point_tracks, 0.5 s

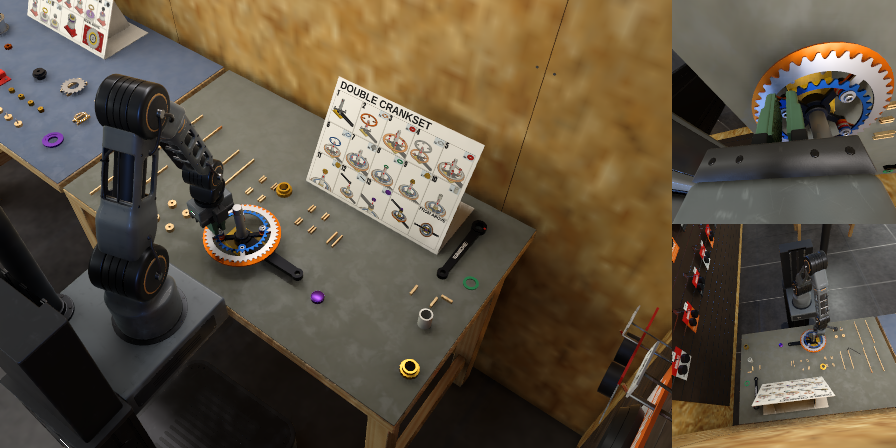R -296 3 1542, 0 63 78, 72 -54 43, 10. Base. Camera 1273, 0 -63 -78
0: (206.9, 191.5, 1.449)
1: (209.7, 227.4, 1.536)
2: (219.5, 220.9, 1.549)
base: (0.000, 0.000, 0.000)

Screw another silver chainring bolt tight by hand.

0: (204.6, 195.5, 1.441)
1: (212.5, 233.6, 1.524)
2: (212.5, 222.7, 1.545)
